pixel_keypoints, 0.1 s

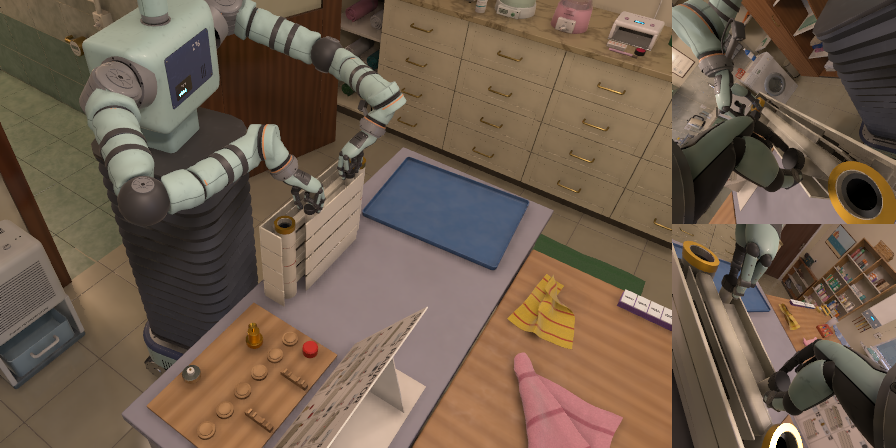R -65 -39 1292, -5 72 69, 98 16 -9, 16, tips 15 21 104, 13 62 106, 5 38 52. L 36 -131 1391, -3 71 70, 73 -46 50, 17, tips 11 -21 104, 13 -63 106, 6 -37 54. Base. Camera 1968, 4 -72 -69

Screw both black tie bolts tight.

R472414500462476494480472505t499495500i500502499m500498506 L516362501516413504510429496t502507500i500498500m500500505 B500500500
